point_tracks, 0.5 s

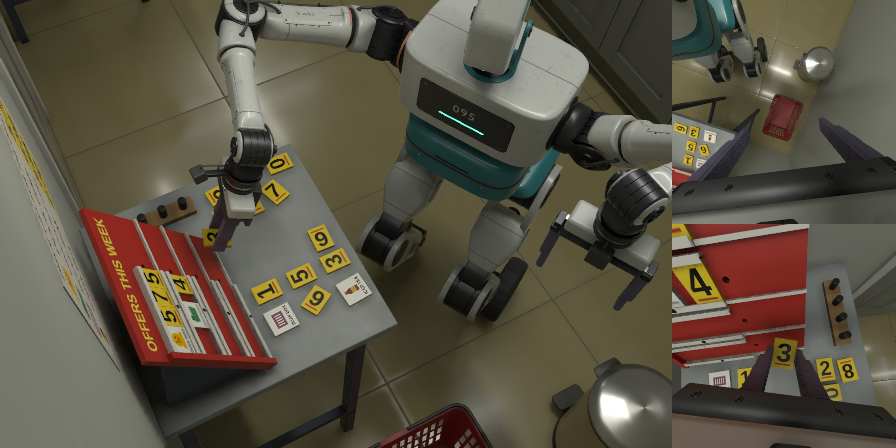R -233 23 1544, -34 60 72, -21 -80 56, 39. L 402 91 1284, -2 49 87, 83 49 -26, 128. Camera 1464, 2 -49 -87
0: (231.8, 196.8, 1.457)
1: (218.9, 246.9, 1.527)
2: (215.0, 222.8, 1.560)
10: (603.7, 244.0, 1.179)
11: (622.1, 301.8, 1.265)
12: (539.7, 255.6, 1.303)

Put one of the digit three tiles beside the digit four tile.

0: (226.4, 203.6, 1.407)
1: (187.8, 248.3, 1.450)
2: (184.1, 239.9, 1.460)
10: (603.7, 244.0, 1.179)
11: (622.1, 301.9, 1.265)
12: (539.7, 255.6, 1.303)
